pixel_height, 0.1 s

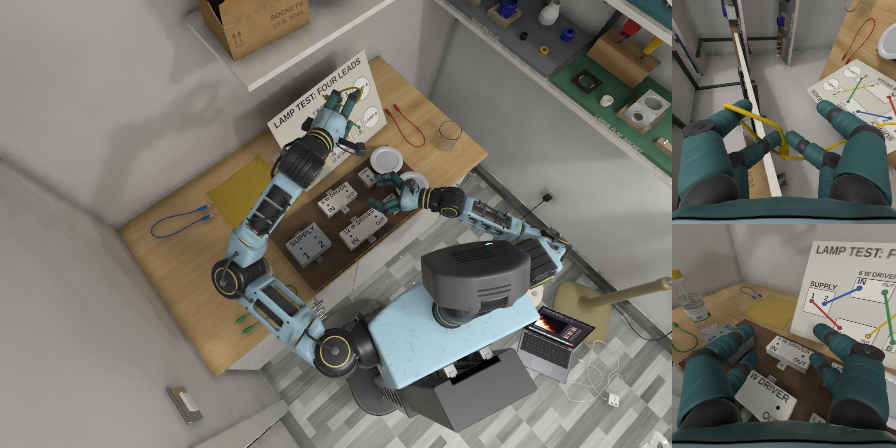R 123 1055 504, -92 29 28, 30 0 95, 61, tips 19 -39 131, 19 38 131, -19 38 131, -19 -38 131. L 23 706 544, 39 34 86, -20 94 -29, 66, tips 19 42 131, 19 -41 131, -19 -9 126, -19 8 126. Base. Camera 1260, 0 94 35, 100 0 0

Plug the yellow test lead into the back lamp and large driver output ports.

R372191205500501500499t500500500i500500500m500501500r500499500 L338100563501500502501t500500500i500500500m500513493r500487493 B500500500
